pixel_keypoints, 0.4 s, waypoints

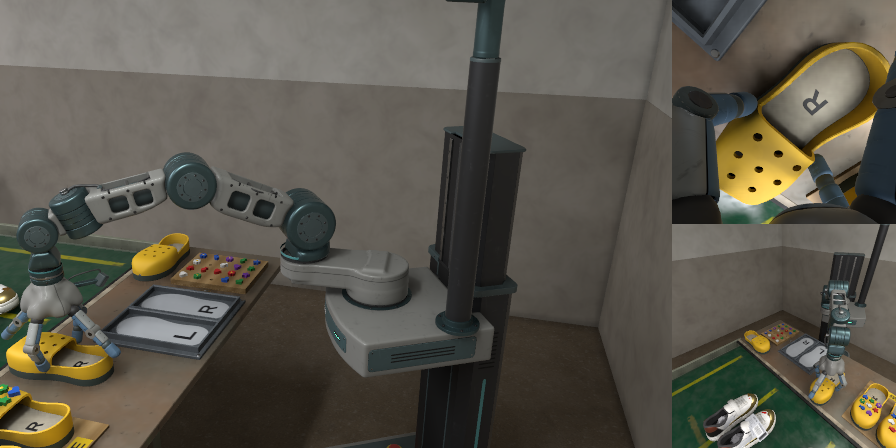R -557 254 1198, -2 93 37, -24 36 -90, 80, tips 0 -49 158, 124 0 138, 0 50 158, -124 0 138. Base. Camera 722, 2 -93 -37

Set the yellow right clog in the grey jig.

R216608501239669494212704507t500514497i491500508m500479495r509500508 B500500500
